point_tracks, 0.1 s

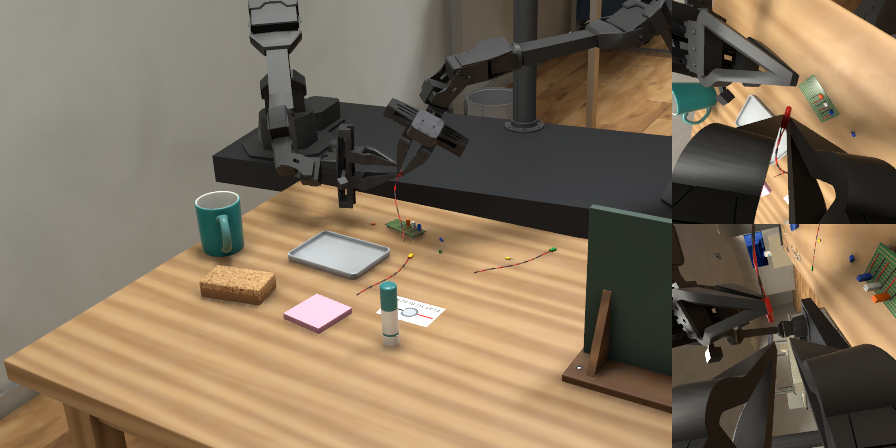R 107 -99 1779, 97 5 -22, 3 93 37, 14. L 116 -95 1731, -42 78 46, 88 48 -3, 6. Camera 791, -7 -90 -43
0: (329.3, 165.1, 1.806)
1: (394.3, 159.0, 1.773)
2: (394.4, 176.7, 1.786)
10: (433.2, 111.5, 1.676)
11: (407.9, 172.4, 1.731)
12: (395.0, 165.3, 1.732)

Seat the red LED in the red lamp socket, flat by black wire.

0: (329.1, 164.9, 1.806)
1: (394.1, 158.6, 1.773)
2: (394.3, 176.4, 1.786)
10: (434.8, 111.3, 1.673)
11: (409.9, 172.3, 1.728)
12: (399.7, 167.0, 1.729)
